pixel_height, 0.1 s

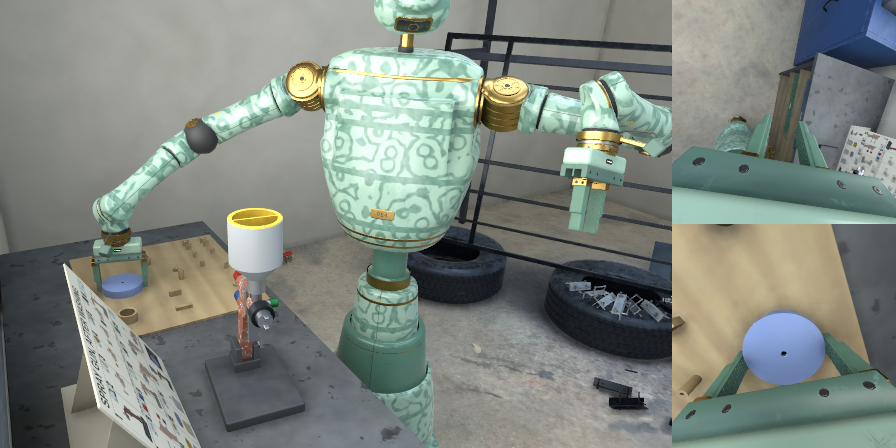R -530 682 1218, 0 100 0, -96 0 -29, 100. L 428 315 817, -11 94 -32, -84 -26 -48, 34. Base. Camera 708, 2 37 93, 100 -4 0

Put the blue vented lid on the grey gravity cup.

R122281029500500500490 L583224393
